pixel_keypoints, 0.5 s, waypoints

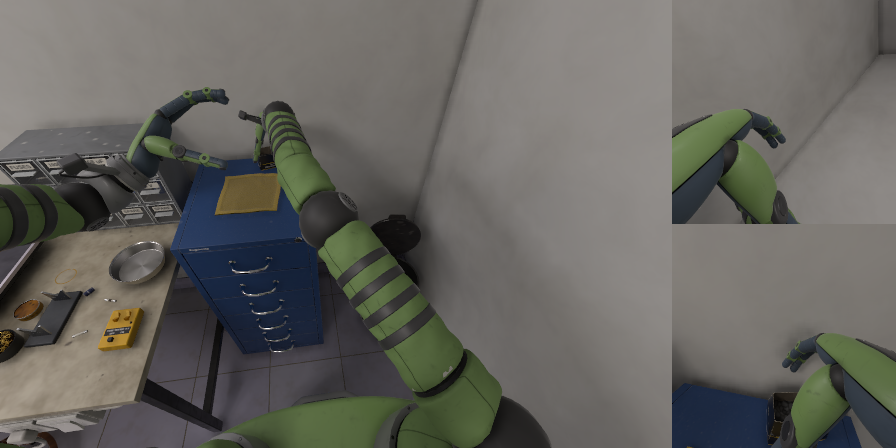R -261 -267 934, -45 45 77, -2 -87 49, 118, tips 15 -28 141, 23 110 144, 6 111 144. L -199 -162 480, 99 -13 7, 15 94 -31, 118, tips 15 27 141, 23 -110 144, 6 -110 144. Camera 1449, 0 -68 -73

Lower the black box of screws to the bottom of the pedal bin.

R431364560420423556425379553t500501500i500500500m500500500 L312369500385411501383310500
